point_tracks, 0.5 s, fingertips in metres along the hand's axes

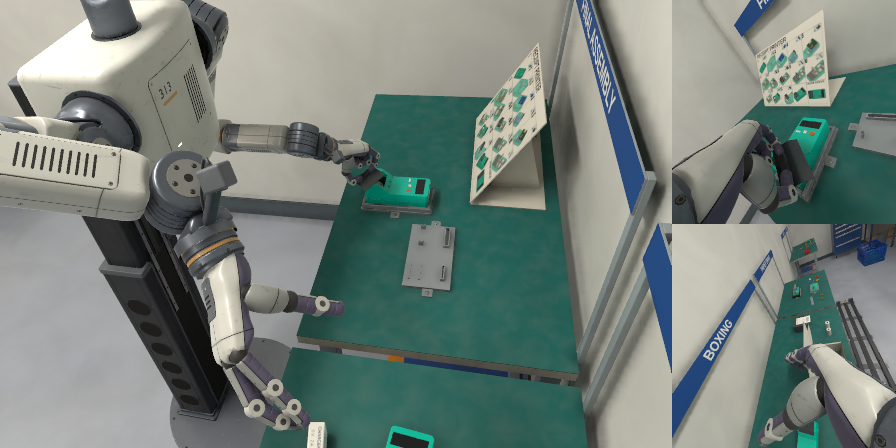R -20 136 533, 86 46 22, -30 81 -50, 96, tips 15 -12 123, 21 106 124, 4 106 125, -13 107 122, -28 104 102. L 78 -122 1369, 36 67 65, -74 63 -25, 13, tips 16 -27 107, 17 -66 108, 6 -45 63, -10 -43 56, -22 -42 51. Camera 961, -9 -73 -68
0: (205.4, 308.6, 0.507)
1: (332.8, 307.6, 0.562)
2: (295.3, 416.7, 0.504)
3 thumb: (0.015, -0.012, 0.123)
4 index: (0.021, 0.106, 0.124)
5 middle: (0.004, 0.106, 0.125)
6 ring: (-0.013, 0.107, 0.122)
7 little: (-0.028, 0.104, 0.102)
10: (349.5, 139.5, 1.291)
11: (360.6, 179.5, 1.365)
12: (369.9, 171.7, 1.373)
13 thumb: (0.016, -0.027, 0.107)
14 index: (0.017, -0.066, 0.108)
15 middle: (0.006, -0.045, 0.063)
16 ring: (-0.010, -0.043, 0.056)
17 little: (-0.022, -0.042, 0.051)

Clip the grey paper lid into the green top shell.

0: (205.7, 309.0, 0.507)
1: (333.0, 307.9, 0.562)
2: (295.6, 417.0, 0.504)
10: (358.6, 132.6, 1.310)
11: (368.2, 171.6, 1.386)
12: (371.7, 166.6, 1.396)
13 thumb: (0.017, -0.031, 0.104)
14 index: (0.018, -0.059, 0.105)
15 middle: (0.006, -0.044, 0.064)
16 ring: (-0.010, -0.042, 0.056)
